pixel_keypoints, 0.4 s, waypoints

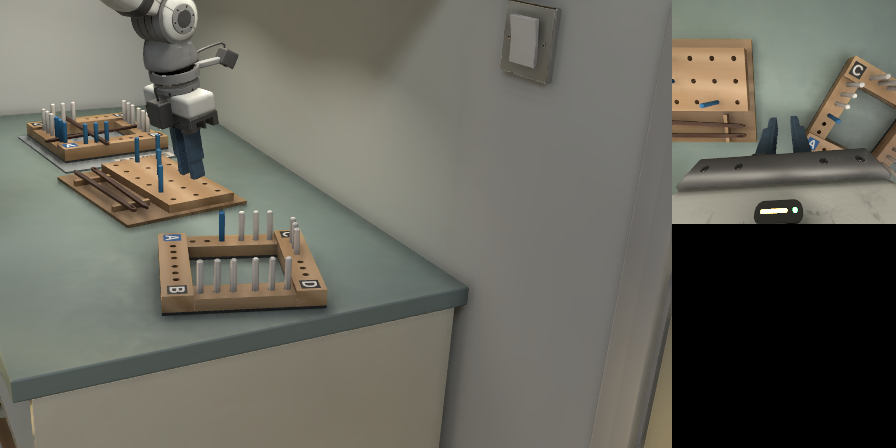R -212 -83 1291, 8 88 47, 69 28 -66, 18. Base. Camera 1303, 5 -93 -36

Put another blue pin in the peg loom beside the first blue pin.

R307282585314386581328394583
